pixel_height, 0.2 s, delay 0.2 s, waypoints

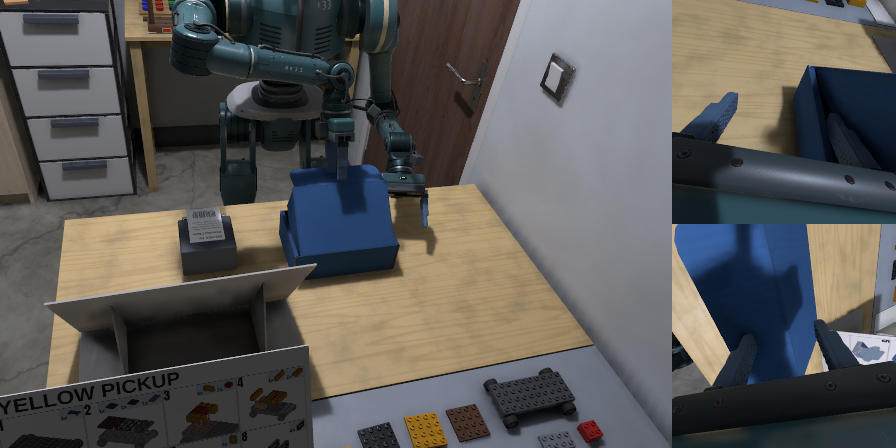R 87 716 1000, 11 91 -40, 26 -42 -87, 67. L 265 847 995, 8 53 -84, -100 0 -10, 100. Base. Camera 926, 8 66 75, 99 -12 0

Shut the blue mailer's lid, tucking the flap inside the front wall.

R333190160500501500499 L402222077501500499499 B500500500
